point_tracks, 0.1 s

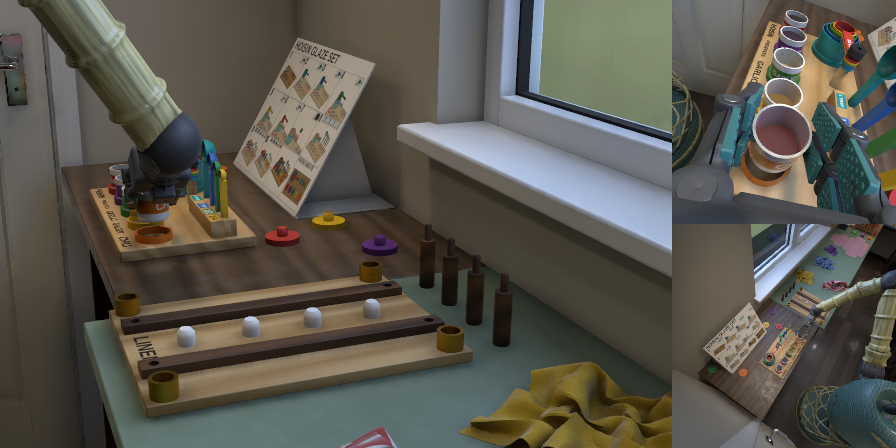R -287 -54 1484, -28 24 93, 94 -11 31, 48. Base. Camera 497, 0 -95 -30
0: (158.8, 165.8, 1.373)
1: (127.9, 190.5, 1.473)
2: (172.2, 186.2, 1.495)
base: (0.000, 0.000, 0.000)

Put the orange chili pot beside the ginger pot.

0: (161.0, 168.9, 1.375)
1: (130.7, 194.5, 1.475)
2: (169.7, 190.3, 1.496)
